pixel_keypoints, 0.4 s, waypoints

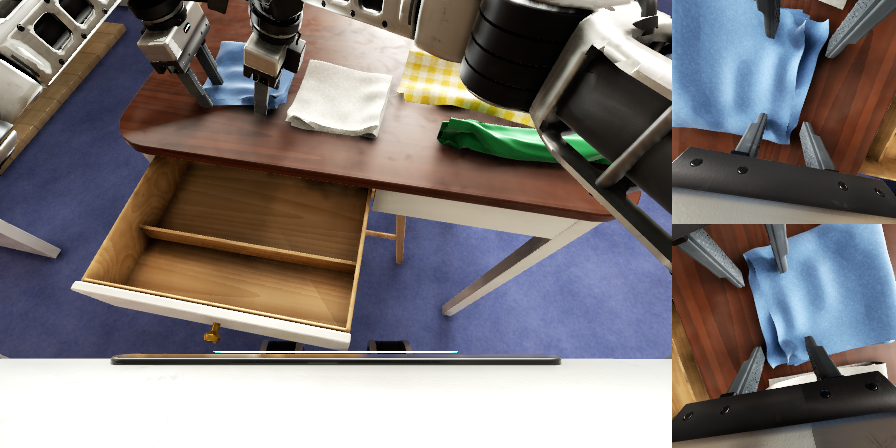R -119 -226 532, -28 37 89, 24 -87 43, 56. L -223 -239 541, 15 44 88, -18 89 -42, 46. Base. Head 0 62. Camera 1185, 0 -47 -88

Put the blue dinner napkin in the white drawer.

R439218515 L333200514 B500500500 E500499
